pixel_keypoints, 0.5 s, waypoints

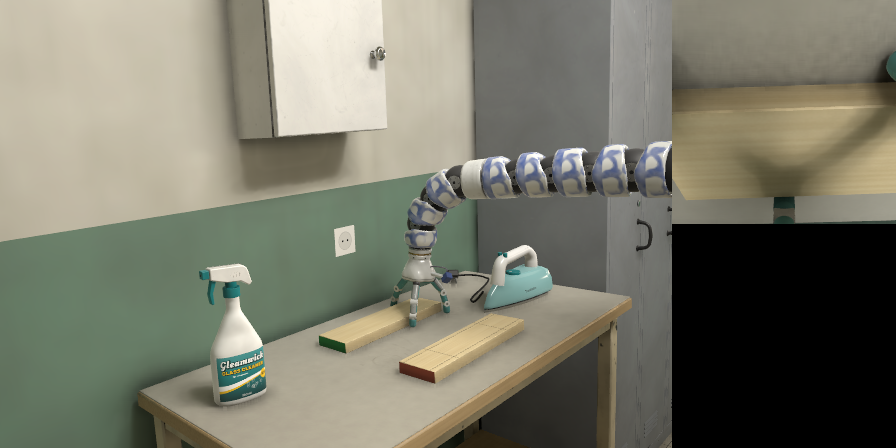R 216 234 1576, -1 98 21, -97 4 -24, 142, tips 0 -84 144, 67 38 147, -70 40 146. Camera 517, -6 -98 -16

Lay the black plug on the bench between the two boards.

R584532524605595520558596532t500517503i490495500m512492501
